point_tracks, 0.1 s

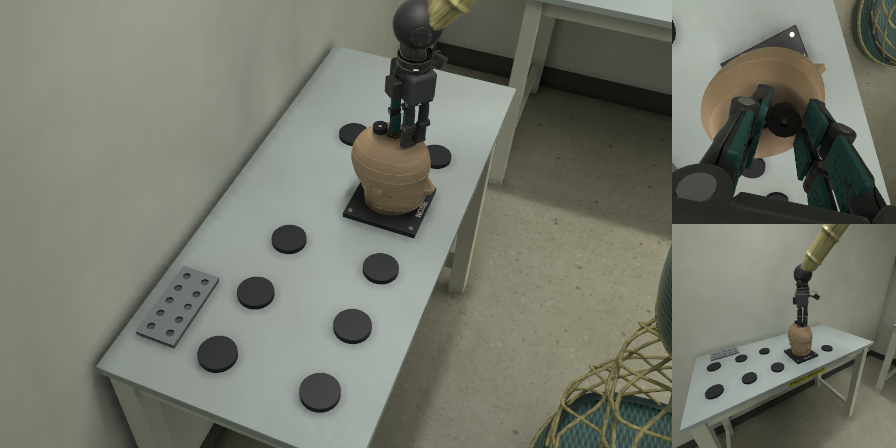R 138 -183 1427, -1 68 73, 43 66 -61, 32. Base. Camera 1932, 0 -68 -73
0: (411.7, 76.8, 1.339)
1: (399.8, 120.5, 1.443)
2: (413.2, 136.3, 1.411)
base: (0.000, 0.000, 0.000)

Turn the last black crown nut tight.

0: (411.7, 76.9, 1.340)
1: (399.4, 120.0, 1.444)
2: (413.7, 136.9, 1.410)
